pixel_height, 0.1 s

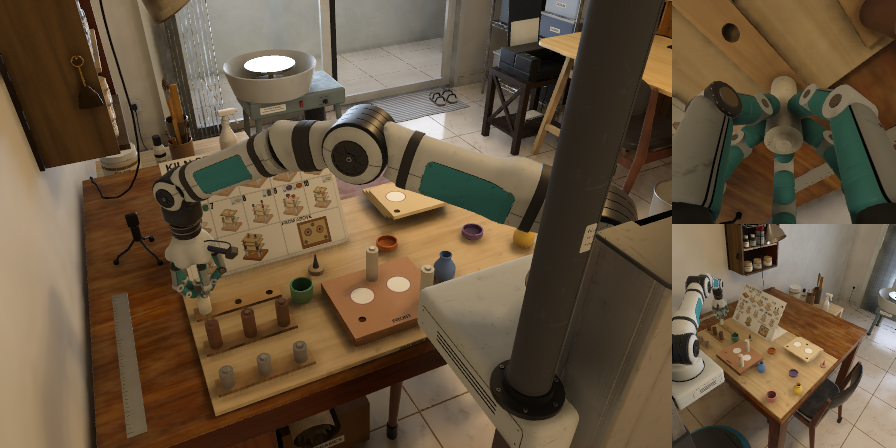R -325 768 880, 0 100 0, -96 0 -29, 22, tips 0 -19 145, 18 -6 146, 11 15 146, -11 16 145, -18 -6 145. Base. Camera 860, -2 57 82, 100 4 0

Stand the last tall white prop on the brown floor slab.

R199277117500500500485t500513493i481506489m489484489r511484489l518507489 B500500500
